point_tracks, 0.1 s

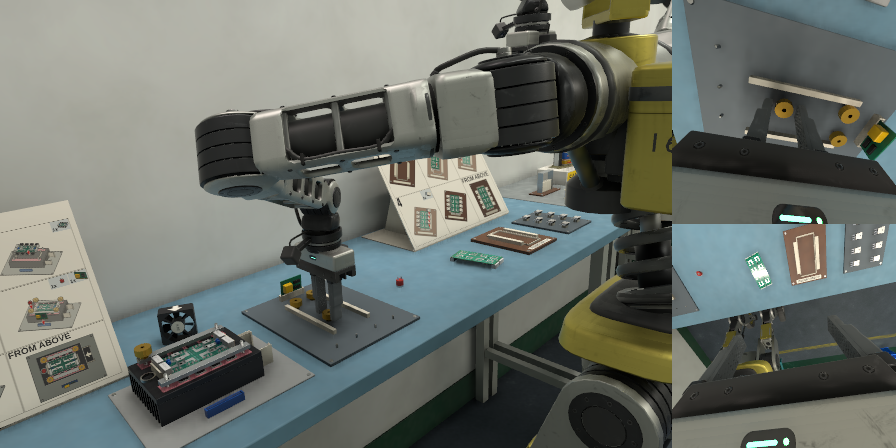R 396 -266 1023, 7 96 28, 75 -24 62, 110. L -13 153 897, 7 95 29, -65 -18 74, 31. Base. Camera 428, -7 -96 -28
0: (530.5, 31.2, 0.989)
1: (511.6, 96.2, 0.983)
2: (543.7, 91.1, 1.063)
10: (322.2, 245.3, 0.862)
11: (318.7, 304.0, 0.916)
12: (336.7, 312.5, 0.878)
base: (0.000, 0.000, 0.000)

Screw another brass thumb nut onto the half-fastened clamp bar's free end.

10: (321.5, 245.3, 0.862)
11: (322.0, 305.6, 0.908)
12: (333.0, 310.8, 0.885)
